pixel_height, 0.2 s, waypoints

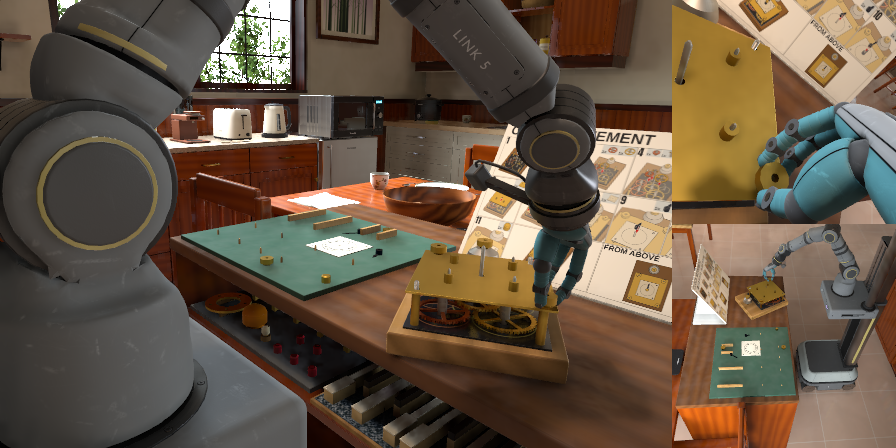R 249 226 534, -15 99 2, 80 10 59, 13, tips 10 23 104, 25 46 104, 6 51 104. Base. Camera 323, 0 26 97, 100 -1 0

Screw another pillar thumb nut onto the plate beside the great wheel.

R546295096500518500487t509532486i492486493m499488495 B500500500
